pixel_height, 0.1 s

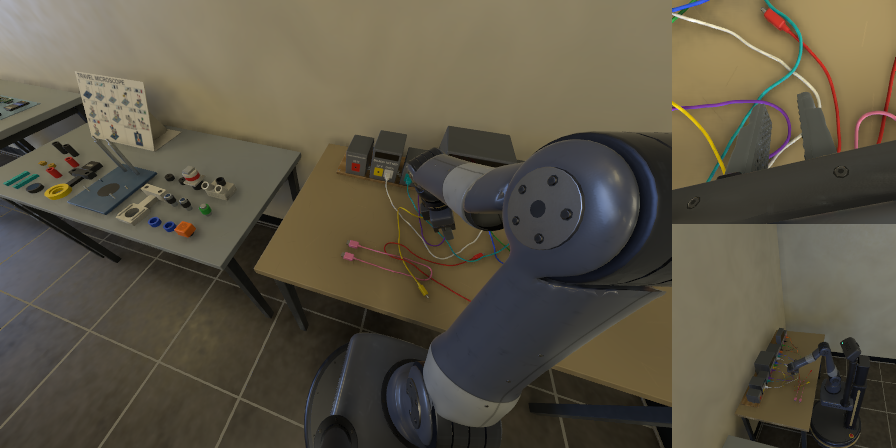R 306 495 359, 50 86 -9, -18 0 -98, 25. Base. Camera 593, 0 79 61, 100 0 0

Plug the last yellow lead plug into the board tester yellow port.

R442239097500531501500 B500500500
